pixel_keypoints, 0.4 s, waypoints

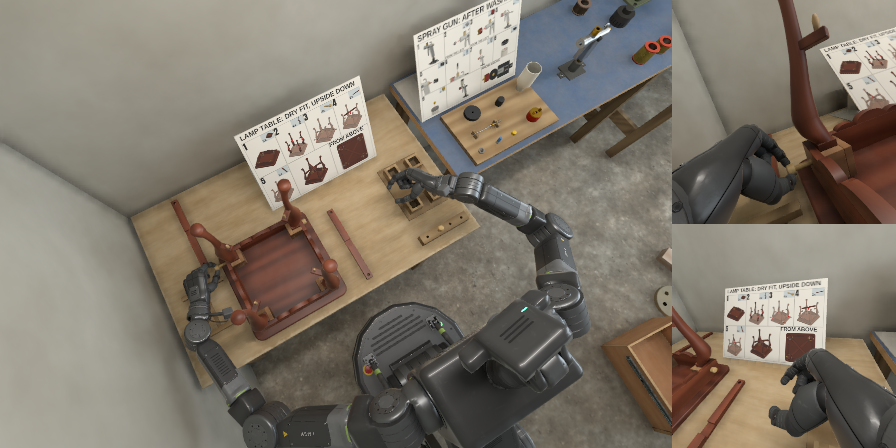R 181 -96 1133, -65 47 59, -47 -87 17, 20, tips 15 22 124, 15 71 125, 6 43 74, -10 40 66, -21 39 60. L -381 142 1146, 14 -33 93, 43 87 25, 4, tips 16 -33 124, 16 -59 125, 6 -45 63, -10 -43 56, -22 -42 51. Base. Camera 1181, 0 -31 -95

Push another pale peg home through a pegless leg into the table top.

R588420500t500500500i499499500m500500500r500500500l500500500 L362592501382567500380561502t502483494i502517493m500500500r500501500l501501500 B500500500
